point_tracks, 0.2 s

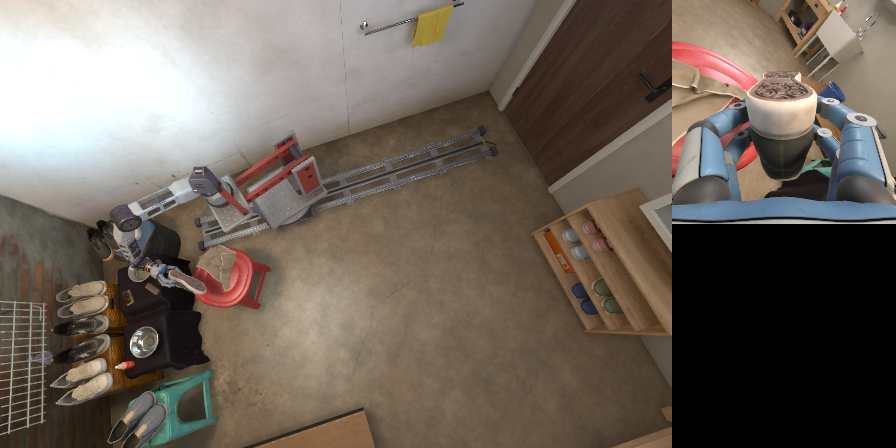R -940 327 1765, 88 47 12, -17 53 -83, 48, tips 18 -35 146, 18 29 145, -18 29 145, -18 -33 146. Base. Camera 2340, -8 -31 -95
0: (156.6, 269.2, 1.751)
1: (179.3, 274.5, 1.793)
2: (172.2, 282.3, 1.737)
3: (0.018, -0.035, 0.146)
4: (0.018, 0.029, 0.145)
5: (-0.018, 0.029, 0.145)
6: (-0.018, -0.033, 0.146)
base: (0.000, 0.000, 0.000)

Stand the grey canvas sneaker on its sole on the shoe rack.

0: (152.9, 267.0, 1.719)
1: (174.1, 275.9, 1.761)
2: (169.1, 279.9, 1.710)
3: (0.018, -0.022, 0.144)
4: (0.018, 0.007, 0.138)
5: (-0.018, 0.007, 0.139)
6: (-0.018, -0.006, 0.138)
